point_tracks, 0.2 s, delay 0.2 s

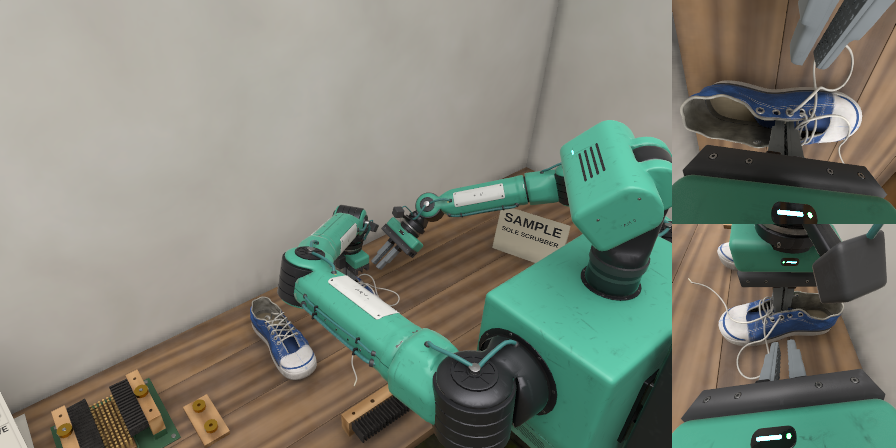R 119 107 1512, -67 73 14, -58 -62 53, 12. L 37 161 1490, 1 82 57, 58 46 -67, 2. Base. Camera 1073, -3 -81 -59
0: (407.3, 230.0, 1.496)
1: (381.2, 265.3, 1.504)
2: (374.1, 257.7, 1.521)
10: (348.8, 247.0, 1.422)
11: (351.0, 284.0, 1.483)
12: (346.3, 279.8, 1.497)
base: (0.000, 0.000, 0.000)

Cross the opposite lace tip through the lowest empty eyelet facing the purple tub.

0: (396.8, 215.7, 1.533)
1: (374.1, 252.2, 1.532)
2: (367.2, 246.3, 1.551)
10: (347.1, 242.3, 1.433)
11: (347.0, 280.0, 1.491)
12: (342.7, 276.1, 1.505)
base: (0.000, 0.000, -0.001)
